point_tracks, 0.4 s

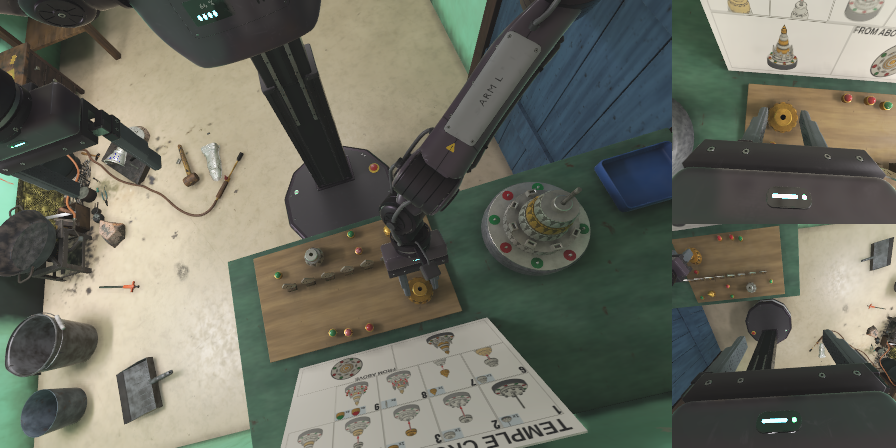R -291 -65 427, 19 31 93, -95 28 10, 110. L 170 124 671, 28 72 63, -95 28 10, 45. Base. Camera 778, -19 -31 -93
0: (4.4, 115.3, 0.315)
1: (154.1, 157.0, 0.421)
2: (64.5, 187.3, 0.433)
10: (411.1, 244.0, 0.596)
11: (403.5, 288.7, 0.675)
12: (435.2, 280.2, 0.668)
base: (0.000, 0.000, 0.000)

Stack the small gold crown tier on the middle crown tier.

0: (5.1, 114.5, 0.315)
1: (154.5, 156.4, 0.421)
2: (64.8, 186.7, 0.433)
10: (411.1, 246.6, 0.608)
11: (403.4, 290.3, 0.687)
12: (434.5, 282.0, 0.680)
